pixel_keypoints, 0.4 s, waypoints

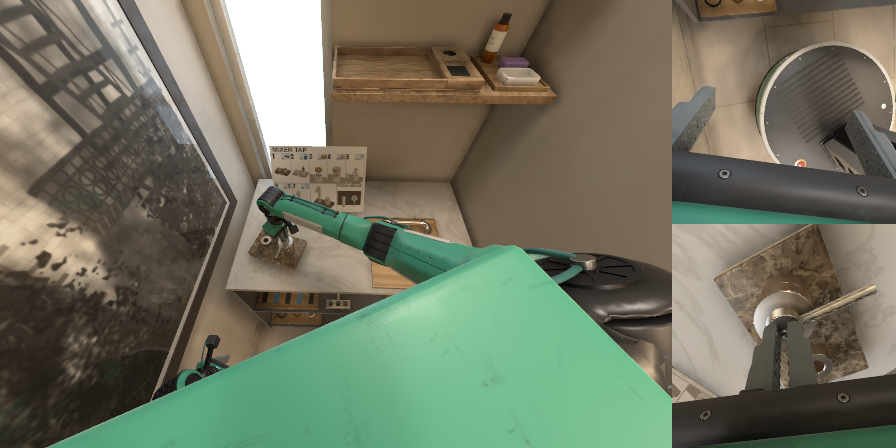R -198 49 897, 0 58 82, -56 68 -48, 7. L -272 412 679, 25 29 92, 93 18 -31, 110. Base. Head -23 54. Camera 1622, 0 -58 -82

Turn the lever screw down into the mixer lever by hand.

R441490498450518491445518505 L375731499424724500388699499 B500500500 E501500
